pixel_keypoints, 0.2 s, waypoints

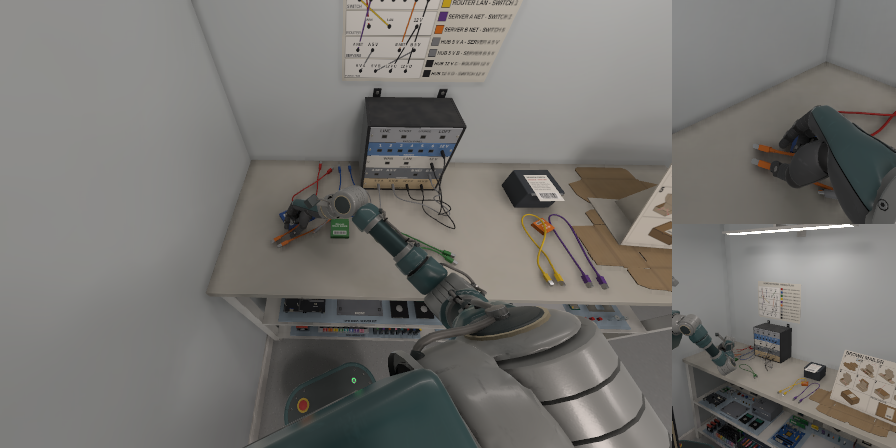R -136 16 704, -53 73 43, -56 -68 47, 10, tips 15 29 125, 15 65 125, 6 44 75, -10 40 66, -22 39 59. Base. Camera 633, 0 -58 -82

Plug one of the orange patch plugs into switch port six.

R470471508454523503447510509t501498500i500503500m500500500r500500500l500500500
